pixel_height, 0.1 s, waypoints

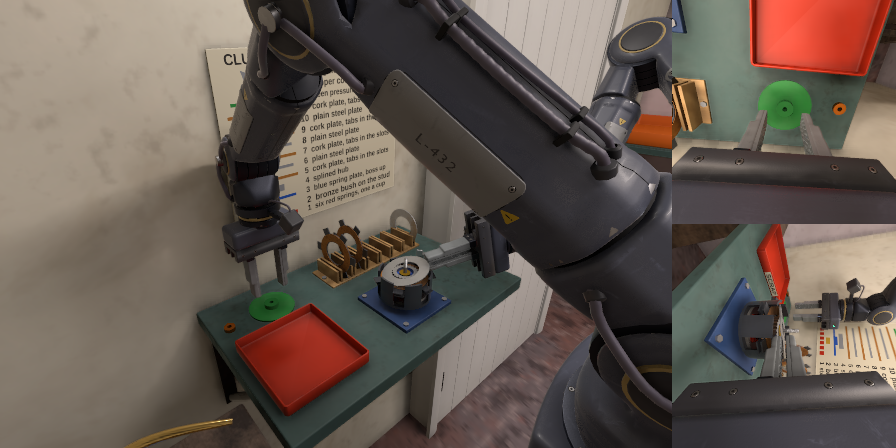R 151 328 531, -96 25 -14, -25 -97 -4, 5. L -129 358 522, 0 100 0, -78 0 -62, 41. Base. Camera 408, -2 43 90, 100 4 0

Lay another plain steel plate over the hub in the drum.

R436258081500500500502 L268282051 B500500500
